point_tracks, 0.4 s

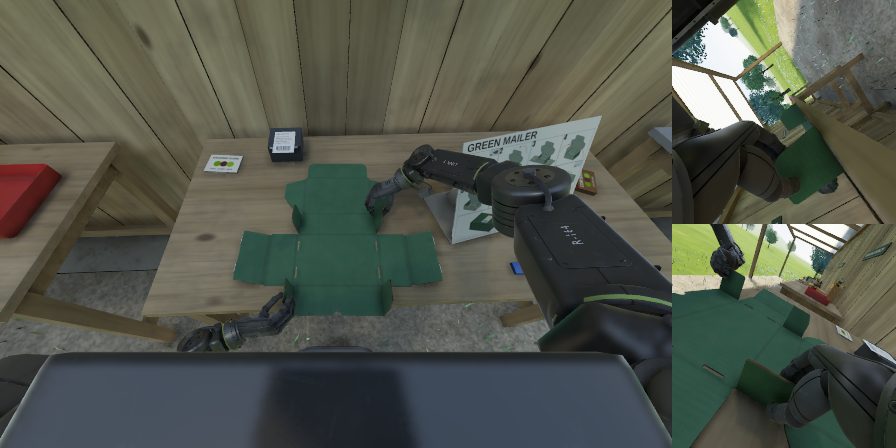R 129 -38 738, -8 71 70, -100 -7 -4, 20, tips 13 21 104, 18 54 105, 3 54 105, -10 54 102, -23 61 92. L -125 187 585, 45 -70 56, -89 -32 32, 18, tips 12 -23 105, 18 -54 105, 3 -54 105, -10 -55 102, -23 -62 92. Base. Head 0 58. Camera 1472, 0 -53 -85
0: (385.2, 178.4, 0.654)
1: (382.9, 211.4, 0.739)
2: (370.1, 210.5, 0.737)
3: (0.013, 0.021, 0.104)
4: (0.018, 0.054, 0.105)
5: (0.003, 0.054, 0.105)
6: (-0.010, 0.054, 0.102)
7: (-0.023, 0.061, 0.092)
10: (253.2, 346.7, 0.518)
11: (278.0, 295.4, 0.591)
12: (290.9, 301.9, 0.579)
13: (0.012, -0.023, 0.105)
14: (0.018, -0.054, 0.105)
15: (0.003, -0.054, 0.105)
16: (-0.010, -0.055, 0.102)
17: (-0.023, -0.062, 0.092)
base: (0.000, 0.000, 0.000)
head: (0.000, 1.011)

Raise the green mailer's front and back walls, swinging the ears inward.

0: (385.1, 178.9, 0.656)
1: (380.8, 211.5, 0.741)
2: (372.1, 210.9, 0.740)
3: (0.013, 0.027, 0.104)
4: (0.018, 0.046, 0.105)
5: (0.003, 0.046, 0.105)
6: (-0.010, 0.045, 0.102)
7: (-0.023, 0.054, 0.092)
10: (253.4, 346.9, 0.519)
11: (280.4, 296.9, 0.590)
12: (288.5, 301.1, 0.583)
13: (0.013, -0.030, 0.105)
14: (0.018, -0.046, 0.105)
15: (0.003, -0.046, 0.105)
16: (-0.010, -0.047, 0.102)
17: (-0.023, -0.055, 0.092)
head: (-0.002, 1.010)
